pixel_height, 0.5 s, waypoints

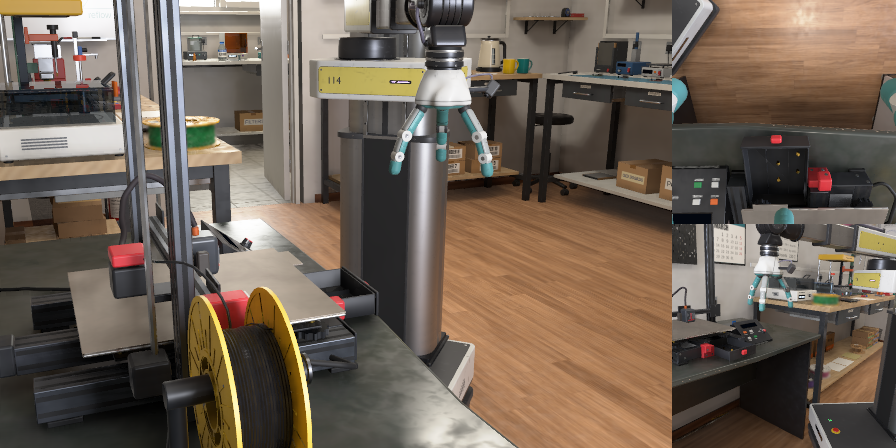R 169 211 1151, 0 100 0, -14 0 -99, 142, tips 0 -82 147, 71 41 147, -71 41 147. Camera 442, 0 26 96, 100 0 0

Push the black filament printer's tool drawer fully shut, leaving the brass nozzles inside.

R437237105
